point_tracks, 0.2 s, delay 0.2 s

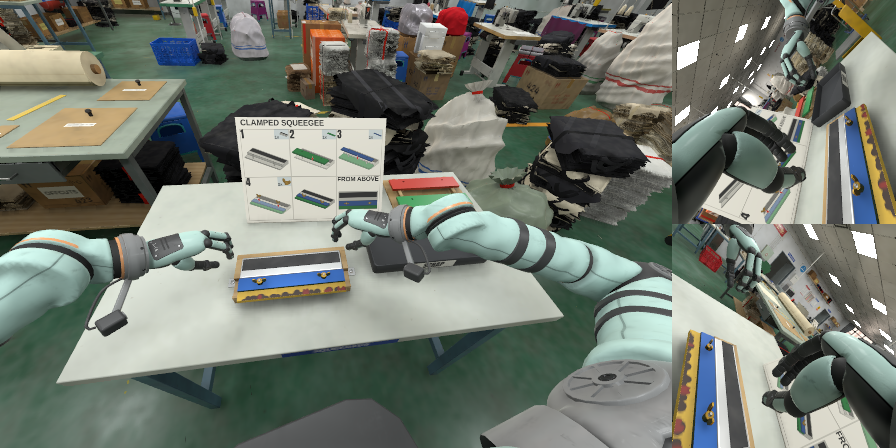R 16 34 488, -41 49 77, -79 -62 -2, 17, tips 13 25 105, 18 55 105, 3 54 105. L -210 63 445, 24 36 90, -77 64 -5, 17, tips 13 -25 105, 18 -54 105, 4 -54 105. Base. Camera 566, 4 -68 -73
0: (375.1, 207.4, 0.396)
1: (350.2, 245.8, 0.489)
2: (335.5, 234.3, 0.488)
3: (0.013, 0.025, 0.105)
4: (0.018, 0.055, 0.105)
5: (0.003, 0.054, 0.105)
10: (161.4, 237.2, 0.338)
11: (211.5, 264.4, 0.444)
12: (227.5, 251.2, 0.446)
13: (0.013, -0.025, 0.105)
14: (0.018, -0.054, 0.105)
15: (0.004, -0.054, 0.105)
base: (0.000, 0.000, 0.000)

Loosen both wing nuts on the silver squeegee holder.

0: (347.2, 209.0, 0.422)
1: (341.7, 253.5, 0.506)
2: (328.1, 243.1, 0.517)
3: (0.013, 0.024, 0.105)
10: (193.5, 232.9, 0.372)
11: (223.9, 261.8, 0.477)
12: (241.6, 261.5, 0.472)
13: (0.013, -0.024, 0.105)
base: (0.000, 0.000, 0.001)
